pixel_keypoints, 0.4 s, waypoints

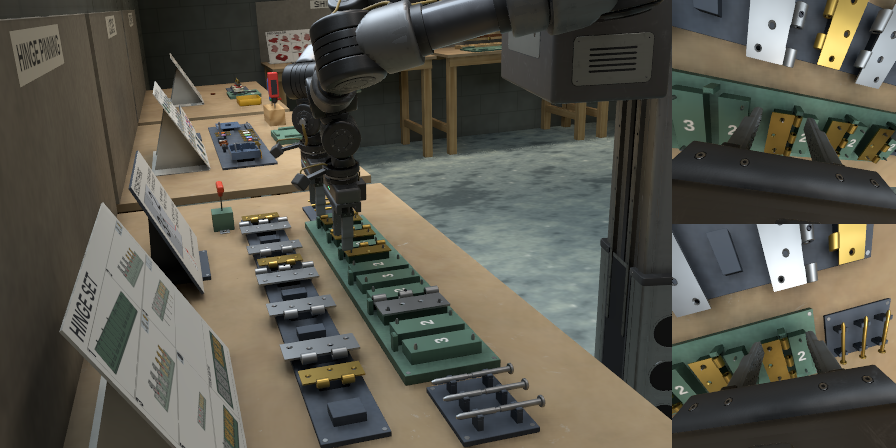R -42 -46 1589, 3 90 44, -23 -42 88, 59. L 14 24 1361, 3 90 43, -24 -41 88, 59. Base. Camera 514, -6 -95 -31

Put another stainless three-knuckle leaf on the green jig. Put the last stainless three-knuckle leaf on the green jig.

R435396510443482501436460511 L458444474457517479467548464
